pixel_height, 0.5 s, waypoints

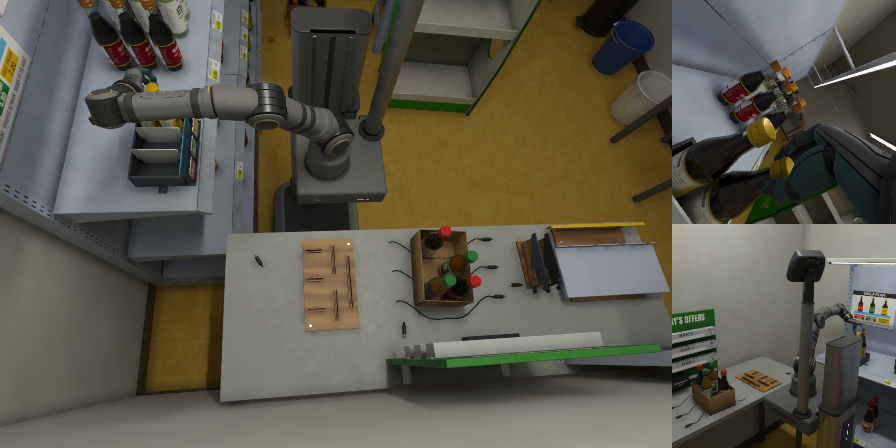R -397 780 635, 18 92 36, -16 -33 93, 23, tips 13 21 105, 18 55 105, 3 56 106. Base. Camera 1098, 9 93 35, 100 -9 0

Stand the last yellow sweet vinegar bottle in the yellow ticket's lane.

R151091317500500500534t500484499i500514500m500517500
